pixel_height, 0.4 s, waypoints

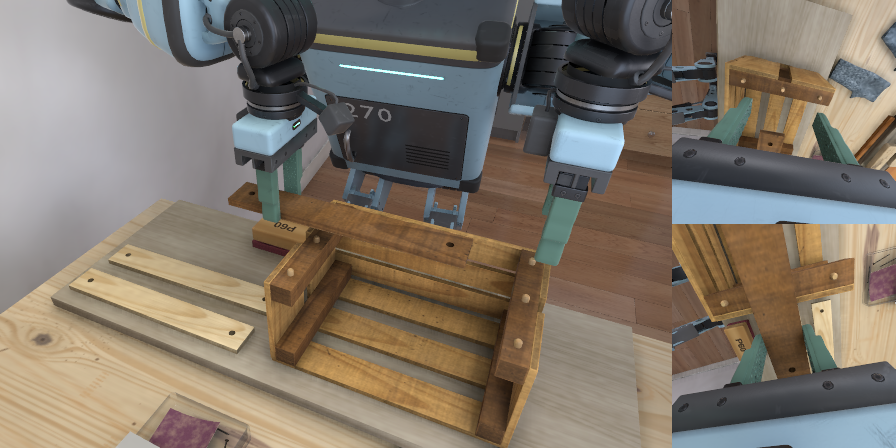R -62 329 514, 0 100 1, -41 1 -91, 44. L 217 276 389, 0 100 0, -40 -1 -92, 75. Base. Camera 538, 1 58 82, 100 -2 0

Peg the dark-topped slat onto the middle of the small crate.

R330224195499501500490 L552226262500500501500 B500500500
